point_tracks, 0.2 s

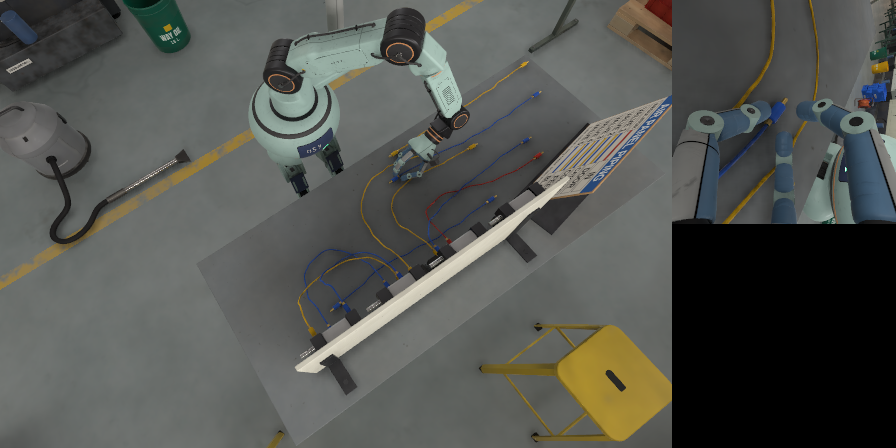R 214 -174 1343, -62 67 40, -77 -63 -13, 29, tips 0 -23 146, 19 11 147, -20 11 147. Base. Camera 2083, -8 -36 -93
0: (423.1, 145.0, 1.294)
1: (403.4, 176.3, 1.346)
2: (392.7, 167.1, 1.339)
3: (0.000, -0.023, 0.146)
4: (0.019, 0.011, 0.147)
5: (-0.020, 0.011, 0.147)
base: (0.000, 0.000, 0.000)

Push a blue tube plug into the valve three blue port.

0: (419.9, 149.1, 1.306)
1: (400.9, 180.1, 1.358)
2: (390.0, 171.1, 1.351)
3: (0.000, -0.022, 0.146)
5: (-0.020, 0.012, 0.147)
